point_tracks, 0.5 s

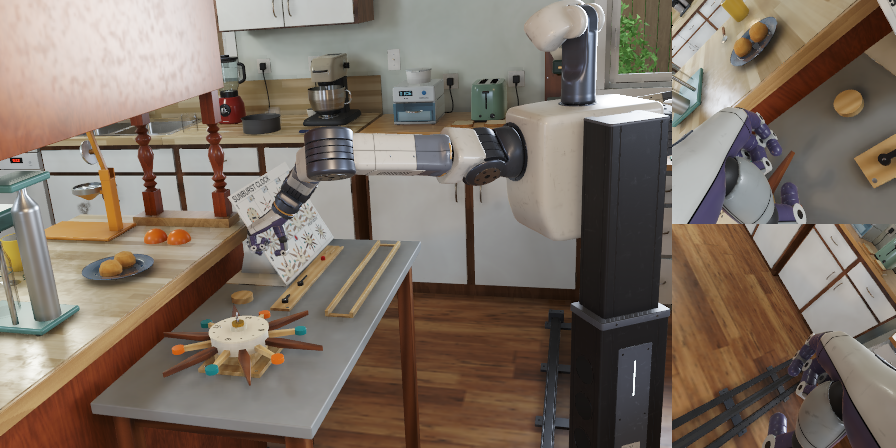R 672 -128 2146, 7 95 30, -28 -27 92, 27, tips 16 18 107, 16 76 107, 6 44 74, -10 41 66, -22 39 60. L -168 83 1843, 6 95 30, 95 4 -30, 18, tips 17 -23 106, 17 -70 107, 6 -44 74, -10 -40 66, -22 -39 59. Base. Camera 1593, -8 -95 -30
0: (567.1, 138.0, 2.110)
1: (570.9, 180.5, 2.125)
2: (561.8, 177.1, 2.168)
3: (0.016, 0.018, 0.107)
4: (0.016, 0.076, 0.107)
5: (0.006, 0.044, 0.074)
6: (-0.010, 0.041, 0.066)
7: (-0.022, 0.039, 0.060)
10: (263.3, 210.4, 1.807)
11: (274.6, 256.8, 1.837)
12: (260.4, 256.0, 1.849)
13: (0.017, -0.023, 0.106)
14: (0.017, -0.070, 0.107)
15: (0.006, -0.044, 0.074)
16: (-0.010, -0.040, 0.066)
17: (-0.022, -0.039, 0.059)
base: (0.000, 0.000, 0.000)

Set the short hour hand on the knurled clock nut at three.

0: (567.1, 138.1, 2.110)
1: (570.8, 180.5, 2.125)
2: (561.7, 177.1, 2.168)
7: (-0.021, 0.039, 0.060)
10: (279.5, 226.8, 1.909)
11: (289.7, 270.5, 1.941)
12: (275.9, 269.4, 1.952)
17: (-0.021, -0.039, 0.059)
